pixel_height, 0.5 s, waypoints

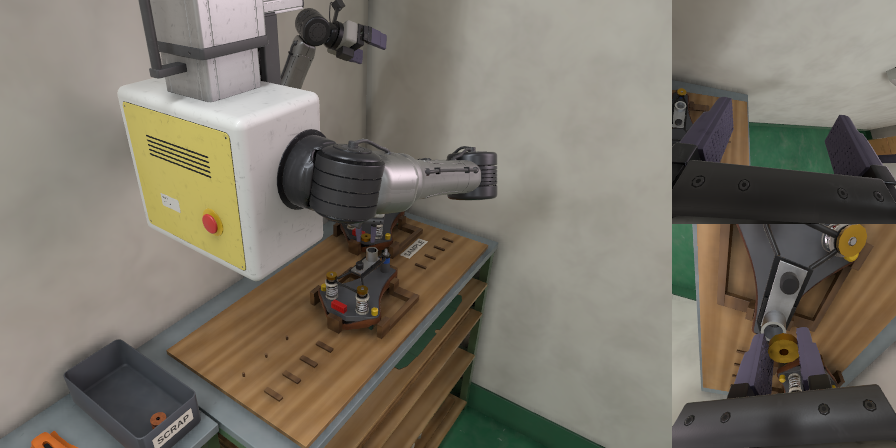R 74 731 1179, 0 100 0, -99 0 14, 27. L 85 281 1381, 84 39 39, 54 -49 -68, 94. Base. Camera 972, -1 51 86, 100 1 0

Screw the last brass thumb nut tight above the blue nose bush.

R386232205501492499495 L369048691
